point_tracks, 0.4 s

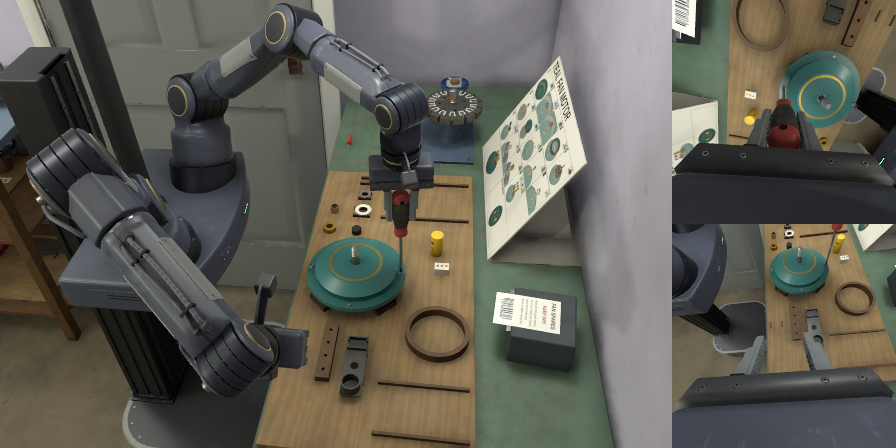R -80 172 943, 16 6 98, 98 6 -17, 50. L 120 -20 1156, 7 75 66, -100 4 5, 33. Base. Camera 958, -6 -75 -66
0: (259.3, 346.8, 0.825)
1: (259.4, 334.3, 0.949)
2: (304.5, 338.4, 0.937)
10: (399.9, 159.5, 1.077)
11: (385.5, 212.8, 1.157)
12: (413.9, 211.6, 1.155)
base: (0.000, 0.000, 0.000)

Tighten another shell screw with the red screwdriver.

0: (259.5, 346.9, 0.825)
1: (259.5, 334.4, 0.949)
2: (304.6, 338.5, 0.937)
10: (401.0, 161.6, 1.080)
11: (397.3, 211.4, 1.166)
12: (403.9, 216.9, 1.153)
